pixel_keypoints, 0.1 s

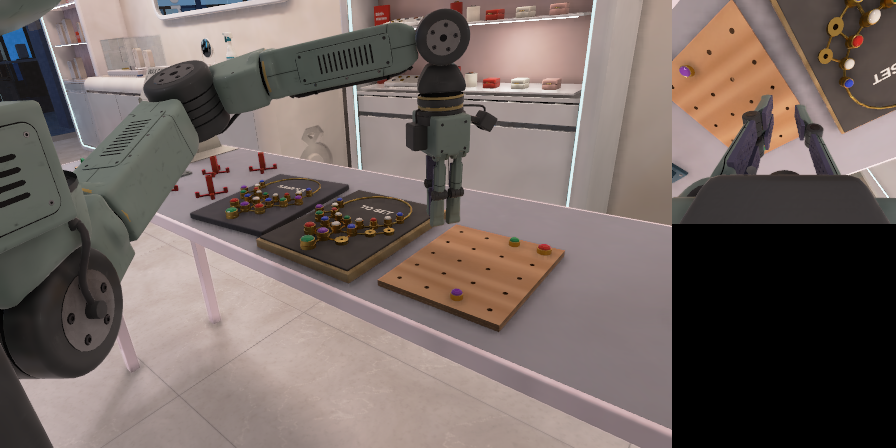R 159 -24 692, 8 91 40, -24 -37 90, 28. Base. Camera 346, -9 -91 -40

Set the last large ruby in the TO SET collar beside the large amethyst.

R638359476643485477627470479 B500500500
